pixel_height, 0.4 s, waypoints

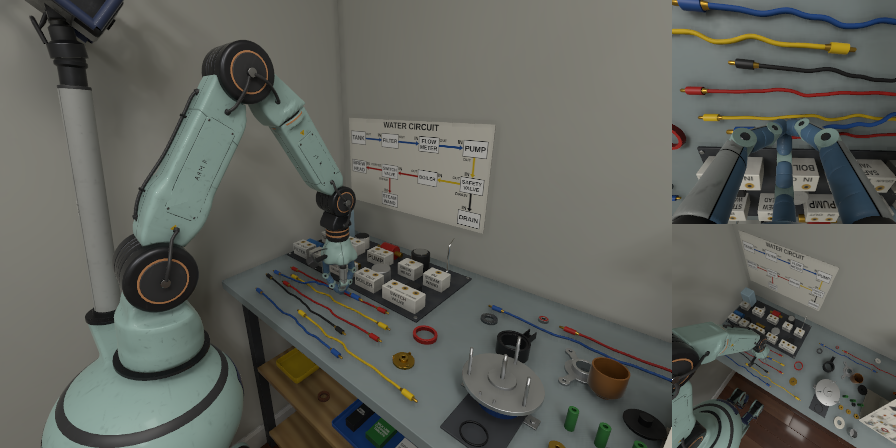R -15 513 807, 0 100 0, -25 0 97, 0, tips 0 -3 147, 4 6 147, -11 7 145. Base. Camera 590, -2 38 93, 100 5 0

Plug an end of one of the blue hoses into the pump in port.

R396272117499498500524t500523484i473481476m523486483 B500500500
